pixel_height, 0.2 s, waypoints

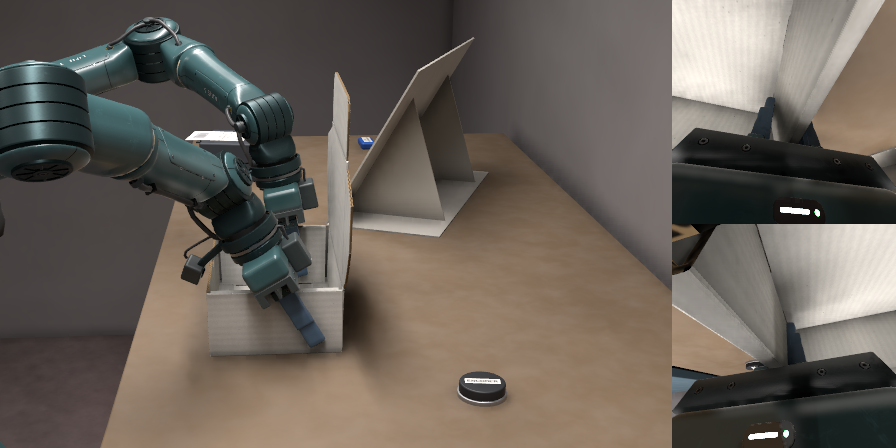R -28 473 1040, 50 87 3, -8 1 100, 9. L -52 471 1265, 20 98 0, -8 1 100, 27. Base. Camera 500, 0 31 95, 100 0 0

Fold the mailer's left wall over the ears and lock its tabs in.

R312336020499499499497 L298261027501500502485 B500500500
